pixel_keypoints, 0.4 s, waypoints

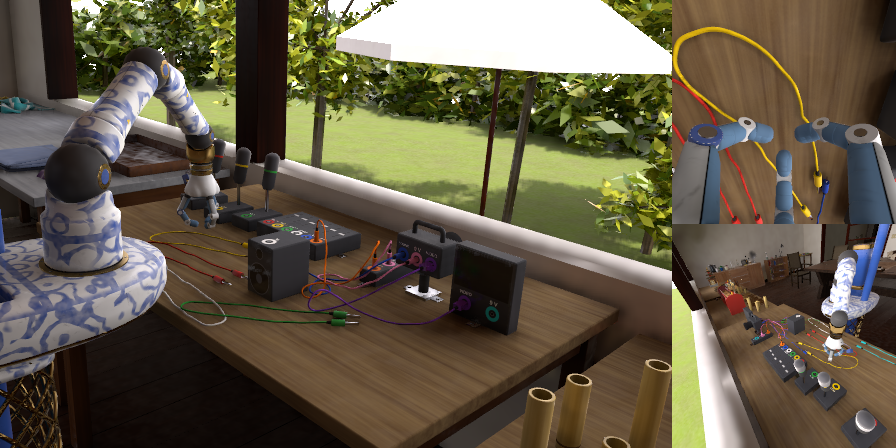R -363 7 1806, -2 95 30, 98 -3 17, 27, tips 0 -21 132, 18 11 133, -18 11 132. Base. Camera 1376, 5 -95 -31

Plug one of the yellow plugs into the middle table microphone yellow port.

R366422495361488487380483498t500500500i500500500m500500500 B500500501
